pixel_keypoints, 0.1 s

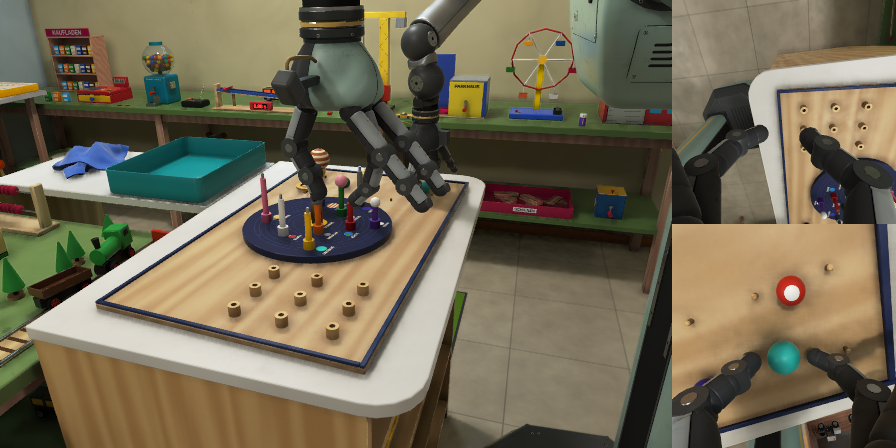R 203 -91 1209, 5 91 42, 62 -36 70, 41, tips 0 -30 145, 23 102 129, 0 29 147, -23 102 129. L 1 -36 545, 3 92 40, -86 -18 48, 27, tips 0 23 145, 23 -103 129, 0 -22 146, -23 -103 129. Base. Camera 435, -3 -92 -40

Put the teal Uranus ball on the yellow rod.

R588363500581444503592435497t500505500i500499501m500494500r500500500 L496268500479442502522452498t500500500i500500500m500500500r500500500 B500500500
